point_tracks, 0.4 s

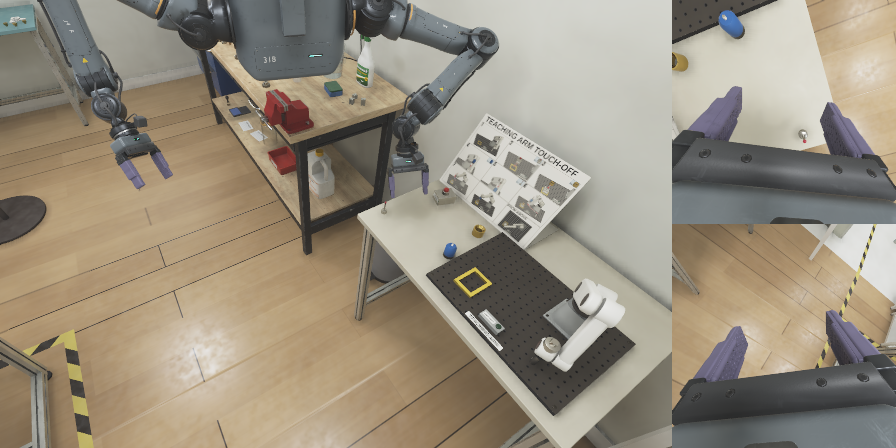R -510 -128 998, 46 86 20, -30 37 -88, 94. L 235 -105 1155, 12 90 42, -99 11 5, 94. Base. Camera 1752, 2 -67 -74
0: (127.8, 138.2, 0.974)
1: (167.3, 172.3, 1.048)
2: (136.5, 182.7, 0.948)
10: (406.2, 154.2, 1.104)
11: (390.1, 192.6, 1.158)
12: (425.4, 188.5, 1.152)
base: (0.000, 0.000, 0.000)

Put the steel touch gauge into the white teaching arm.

0: (128.0, 138.2, 0.974)
1: (167.4, 172.4, 1.048)
2: (136.6, 182.8, 0.948)
10: (424.6, 150.7, 1.176)
11: (409.6, 187.3, 1.230)
12: (442.1, 181.7, 1.230)
